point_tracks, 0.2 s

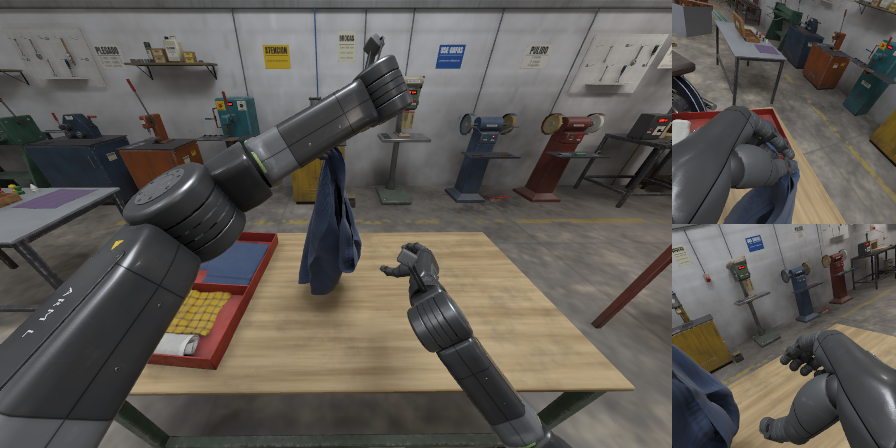R 149 86 556, -42 3 91, 77 -52 37, 67, tips 15 6 124, 21 88 125, 4 88 125, -13 89 122, -28 88 109. L -16 -195 529, 10 10 99, 99 11 -11, 0, tips 15 -45 125, 20 -59 126, 2 -49 126, -13 -47 121, -28 -49 109. Base. Camera 1496, 0 -84 -54
0: (434.8, 264.8, 0.447)
1: (383.1, 268.2, 0.540)
2: (406.6, 248.0, 0.572)
3: (0.015, 0.006, 0.124)
4: (0.021, 0.088, 0.125)
5: (0.004, 0.088, 0.125)
6: (-0.013, 0.089, 0.122)
7: (-0.028, 0.088, 0.109)
10: (319.5, 110.2, 0.410)
11: (332.2, 140.7, 0.528)
12: (323.9, 140.2, 0.530)
13: (0.015, -0.045, 0.125)
14: (0.020, -0.059, 0.126)
15: (0.002, -0.049, 0.126)
16: (-0.013, -0.047, 0.121)
17: (-0.028, -0.049, 0.109)
base: (0.000, 0.000, 0.000)

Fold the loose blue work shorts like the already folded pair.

0: (432.8, 267.9, 0.445)
1: (380.6, 266.6, 0.539)
2: (406.9, 250.8, 0.571)
7: (-0.027, 0.088, 0.109)
10: (321.5, 109.7, 0.410)
11: (333.6, 139.0, 0.528)
12: (325.2, 138.9, 0.530)
13: (0.021, -0.087, 0.099)
14: (0.020, -0.033, 0.114)
15: (0.005, -0.037, 0.119)
17: (-0.028, -0.050, 0.109)
